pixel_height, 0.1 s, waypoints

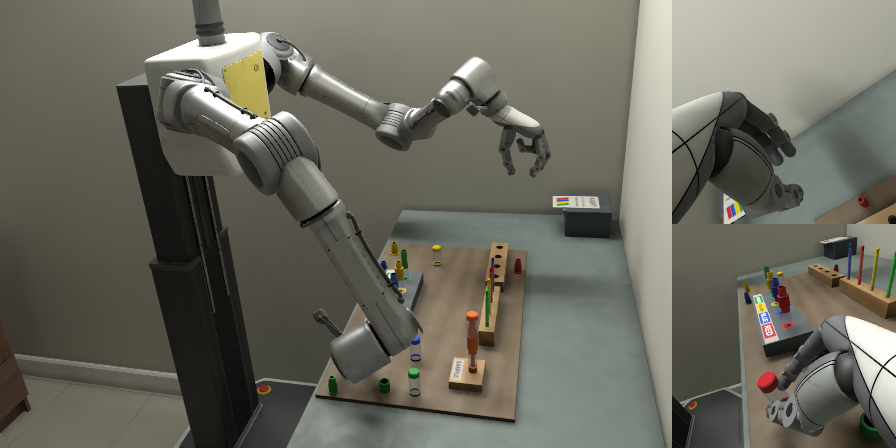R -46 741 1013, -46 72 52, 74 -1 67, 6, tips 16 35 134, 16 67 136, 7 48 69, -11 45 61. L 370 536 1366, 0 100 0, -96 0 28, 30, tips 15 -28 134, 26 -73 135, 7 -74 135, -11 -44 71. Camera 793, -4 42 91, 100 10 0

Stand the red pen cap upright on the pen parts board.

R348355043506503508494t500509498i501491498m500500500r500500500 L521168257500501500499t500499500i500501500m500501500r500500498
